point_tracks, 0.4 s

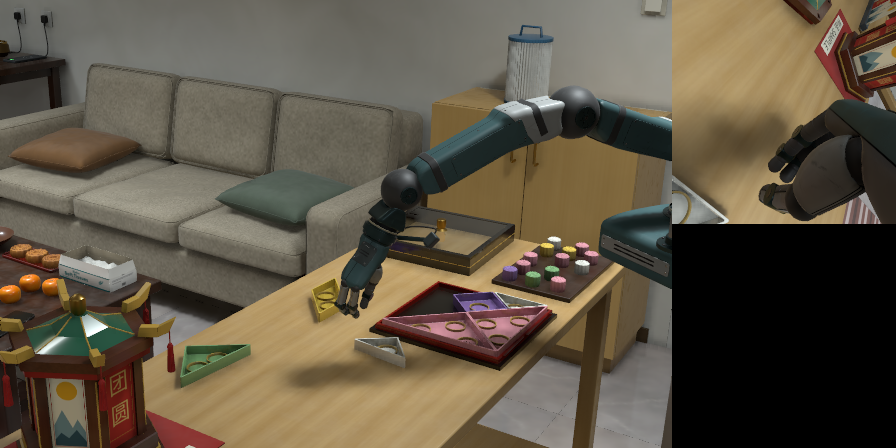R 42 154 1728, -5 76 65, -67 45 -59, 13, tips 15 32 124, 21 60 125, 5 60 125. Base. Camera 834, 1 -94 -33
0: (362.4, 258.5, 1.650)
1: (363.4, 301.4, 1.737)
2: (351.8, 310.3, 1.718)
3: (0.015, 0.032, 0.124)
4: (0.021, 0.060, 0.125)
5: (0.005, 0.060, 0.125)
base: (0.000, 0.000, 0.000)

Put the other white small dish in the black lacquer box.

0: (383.8, 275.5, 1.679)
1: (384.2, 316.4, 1.767)
2: (373.1, 325.5, 1.748)
4: (0.021, 0.061, 0.126)
5: (0.004, 0.061, 0.125)
